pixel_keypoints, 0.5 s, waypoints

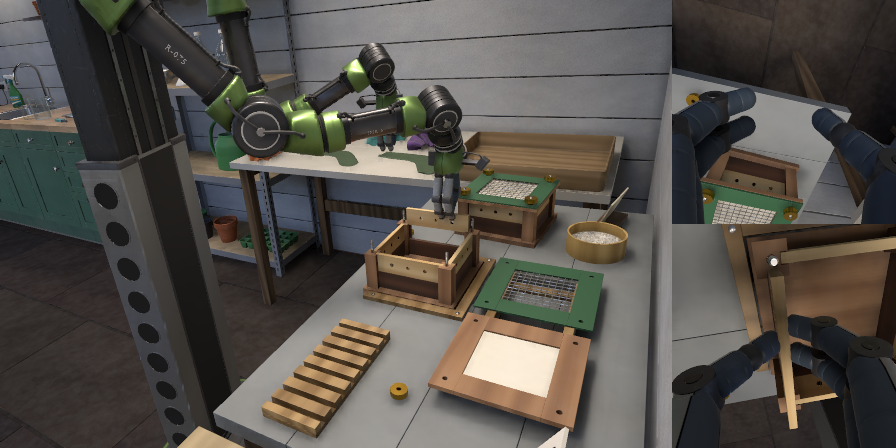R 246 -26 1071, 4 95 29, -54 27 -80, 1, tips 0 -10 144, 12 9 146, -12 9 146. L 151 -228 1369, 10 91 40, 38 -41 83, 41, tips 0 30 145, 12 -29 146, -12 -29 146. Base. Camera 565, -10 -91 -40

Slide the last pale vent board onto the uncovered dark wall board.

R612409504611487503609490508t500527484i500477488m500476487 L550313500t500500500i500500500m500500500 B500500500
